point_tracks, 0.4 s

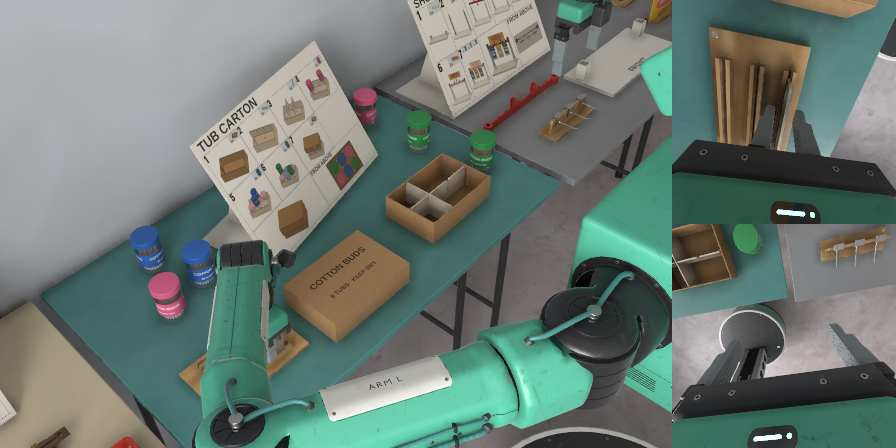R 452 -318 1347, 7 73 68, 71 -52 48, 110. L -121 213 1216, 8 73 68, 70 45 -55, 24. Base. Camera 1028, -7 -73 -68
0: (585.7, -5.8, 1.265)
1: (555.5, 68.7, 1.315)
2: (593.1, 40.9, 1.378)
10: (252.9, 302.1, 1.134)
11: (272.3, 355.0, 1.204)
12: (255.6, 341.0, 1.228)
base: (0.000, 0.000, 0.000)

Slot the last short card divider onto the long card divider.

0: (585.8, -5.8, 1.265)
1: (555.6, 68.7, 1.315)
2: (593.2, 40.9, 1.378)
10: (253.1, 302.2, 1.134)
11: (267.7, 351.1, 1.210)
12: (260.1, 344.7, 1.222)
